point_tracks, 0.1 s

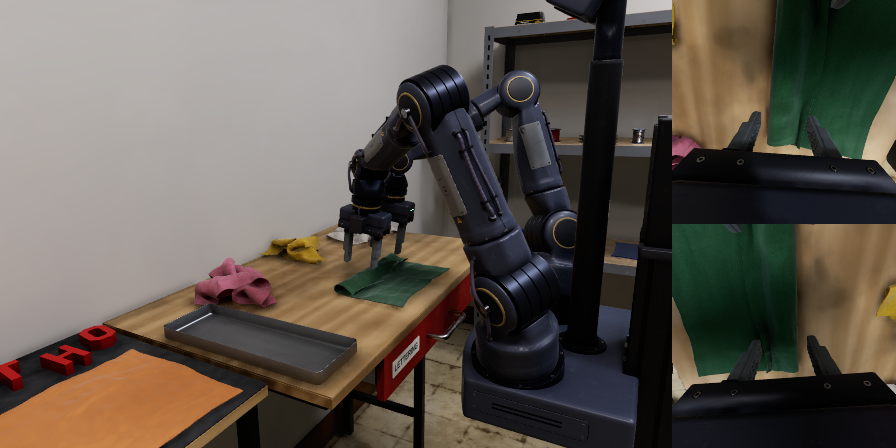R 126 54 1265, -9 95 30, -85 -23 47, 58. L 57 83 1158, -8 95 31, 85 22 -47, 58. Base. Camera 1219, -3 -97 -24
0: (390.5, 198.8, 1.229)
1: (398.7, 248.3, 1.246)
2: (371.0, 240.7, 1.283)
10: (364.9, 209.4, 1.121)
11: (374.8, 263.3, 1.140)
12: (345.2, 254.6, 1.176)
base: (0.000, 0.000, 0.000)

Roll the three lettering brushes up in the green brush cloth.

0: (389.9, 200.5, 1.229)
1: (400.2, 250.2, 1.245)
2: (370.3, 242.4, 1.285)
10: (364.2, 211.1, 1.123)
11: (376.0, 265.2, 1.139)
12: (344.2, 256.4, 1.179)
